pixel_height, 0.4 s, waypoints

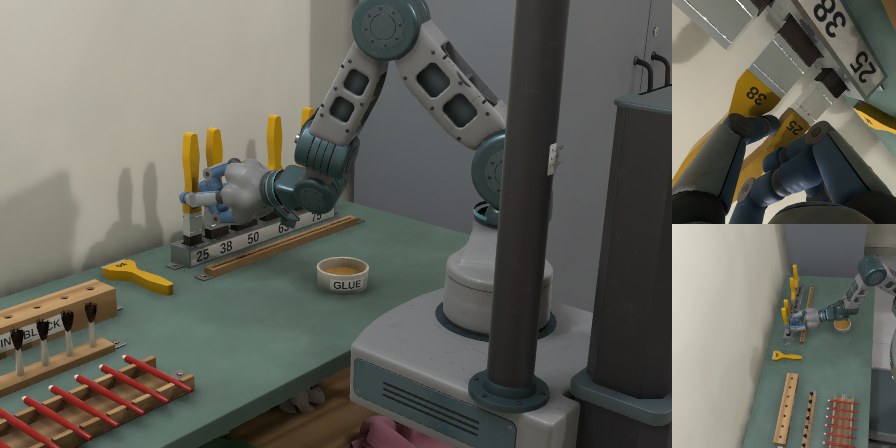R -229 493 1570, -82 24 51, -54 -4 -84, 18, tips 0 -20 162, -15 0 128, 0 17 161, 23 0 97. Base. Camera 615, 1 33 95, 100 -2 0

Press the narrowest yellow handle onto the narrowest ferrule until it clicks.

R197197117499500499484t500513491i497500497m500487494r501500502 B500500500
